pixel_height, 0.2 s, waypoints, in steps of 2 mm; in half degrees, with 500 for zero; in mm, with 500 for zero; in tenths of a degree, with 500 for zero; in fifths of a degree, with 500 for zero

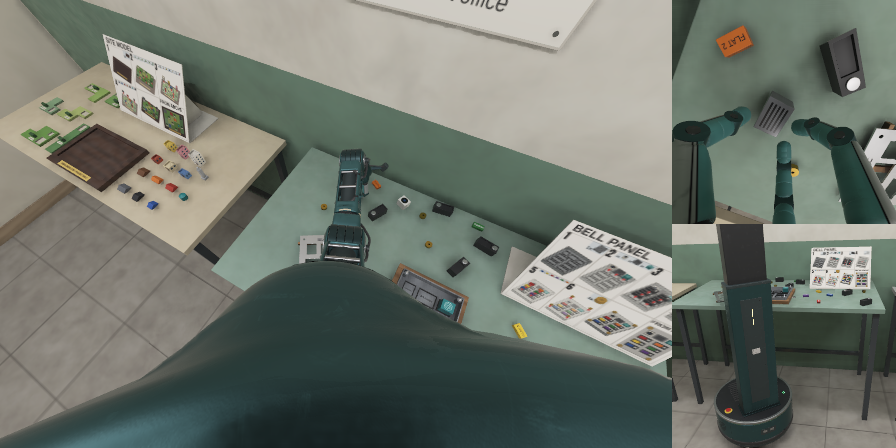R 72 749 536, 0 100 0, -37 -1 -93, 44, tips 0 -52 153, 17 10 153, -17 10 153. Base. Head -7 62. Camera 1664, 0 88 47, 100 0 0

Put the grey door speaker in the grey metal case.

R353193450500500500501t500500500i500500500m500500500 B500500500
